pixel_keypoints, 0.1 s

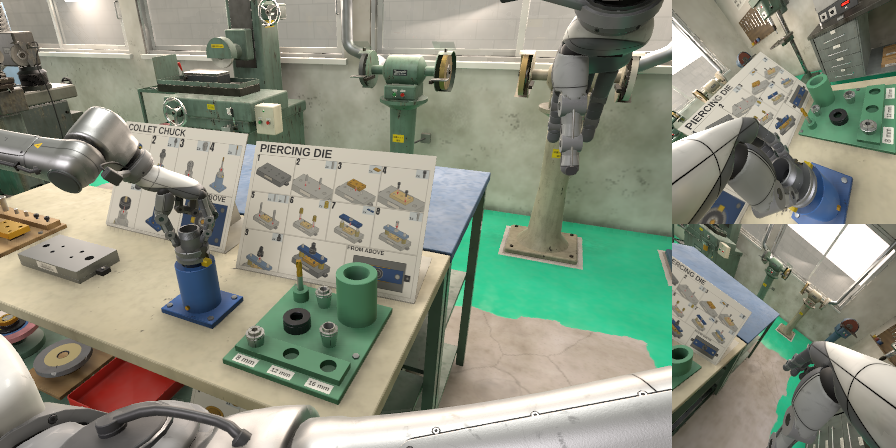R 253 -88 501, 3 90 44, 41 -41 82, 104, tips 9 -10 133, 25 112 135, 7 113 135, -11 113 131. L -276 24 849, 3 90 43, -89 22 -40, 30, tips 14 -26 134, 26 -72 136, 6 -72 135, -12 -47 60. Base. Camera 1400, -3 -90 -44

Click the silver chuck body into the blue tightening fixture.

R747208498724406498724362498t500500500 L344438505346529508365523501t502464487i497521493m500517493r500501500 B500500500
